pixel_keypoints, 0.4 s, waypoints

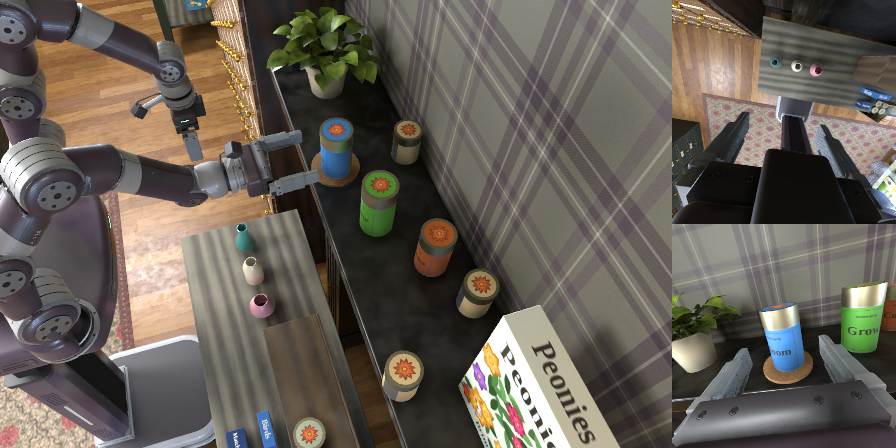R -62 -130 1049, 94 -27 20, 34 79 -51, 94. L -332 -196 1253, 0 55 84, 29 80 -52, 94. Camera 2215, 0 -55 -84

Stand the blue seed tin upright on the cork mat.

R382419472436370483452435482 L345316500361399500353347500
